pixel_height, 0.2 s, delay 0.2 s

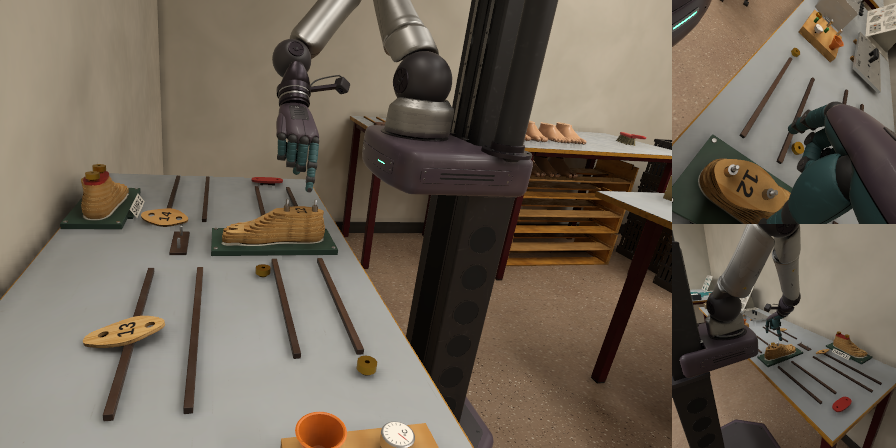R -41 238 861, -1 100 0, 27 0 -96, 72, tips 15 -12 123, 15 106 124, 6 44 75, -10 40 66, -21 39 60. Base. Camera 378, 3 35 93, 100 -10 0

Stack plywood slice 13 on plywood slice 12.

R288181140501515500476t500517500i499482497m500500499r500500500l500500500
